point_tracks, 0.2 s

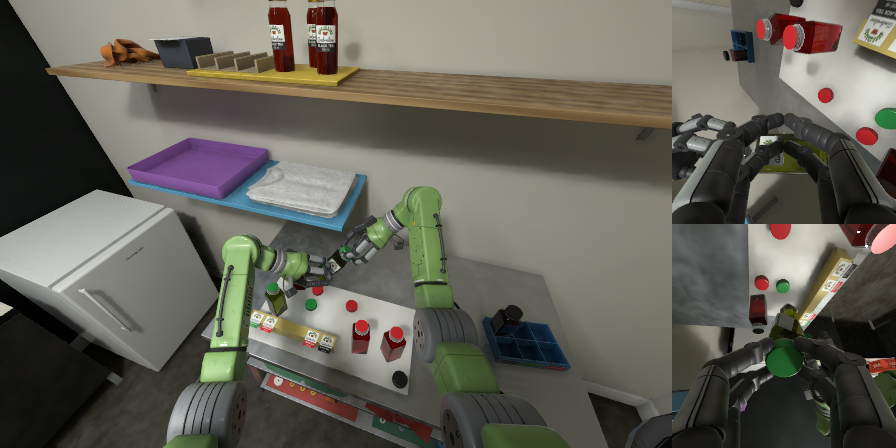R 39 83 736, -70 55 45, -5 60 -80, 21, tips 19 -18 146, 18 19 146, -18 20 146, -18 -20 146. L -28 152 720, 76 35 55, -64 55 53, 0, tips 19 6 146, 18 -7 146, -18 -7 147, -18 7 147. Base. Camera 830, 0 -76 -65
0: (379.6, 229.3, 0.682)
1: (348.1, 246.3, 0.752)
2: (348.1, 255.7, 0.720)
3: (0.019, -0.018, 0.146)
4: (0.018, 0.019, 0.146)
5: (-0.018, 0.020, 0.146)
6: (-0.018, -0.020, 0.146)
10: (290.2, 264.7, 0.654)
11: (323.2, 276.6, 0.726)
12: (327.5, 273.6, 0.715)
13: (0.019, 0.006, 0.146)
14: (0.018, -0.007, 0.146)
15: (-0.018, -0.007, 0.147)
16: (-0.018, 0.007, 0.147)
base: (0.000, 0.000, 0.000)

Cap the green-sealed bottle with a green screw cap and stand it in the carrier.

0: (379.8, 229.2, 0.681)
1: (348.1, 247.8, 0.745)
2: (348.1, 253.8, 0.725)
3: (0.017, -0.003, 0.141)
4: (0.020, -0.002, 0.138)
5: (-0.016, -0.004, 0.136)
6: (-0.016, 0.005, 0.136)
10: (290.2, 264.7, 0.654)
11: (323.2, 276.6, 0.725)
12: (327.5, 273.6, 0.715)
13: (0.019, 0.004, 0.145)
14: (0.018, -0.003, 0.145)
15: (-0.018, -0.002, 0.145)
16: (-0.018, 0.002, 0.145)
